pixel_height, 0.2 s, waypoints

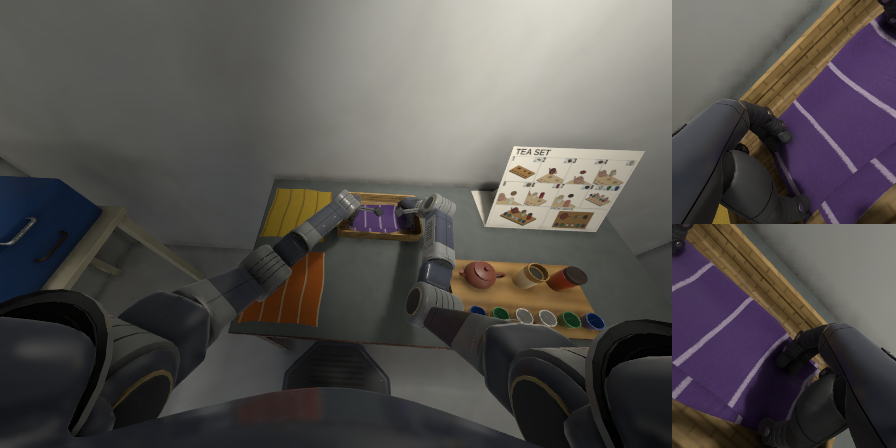R 266 718 509, 0 100 0, -14 0 99, 55, tips 15 12 124, 24 82 125, 6 82 125, -10 40 66, -21 39 60. L 68 719 522, 0 100 0, -24 0 -97, 55, tips 15 -12 124, 24 -82 125, 6 -81 125, -10 -41 66, -22 -39 60. Base. Head 3 56. Camera 740, 0 83 56, 100 0 0

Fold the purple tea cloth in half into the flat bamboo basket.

R402218021500503500500t500500500i500500500m500500500r500500499l500500500 L352214020500504500501t500500500i500500500m500497501r500500500l500500499
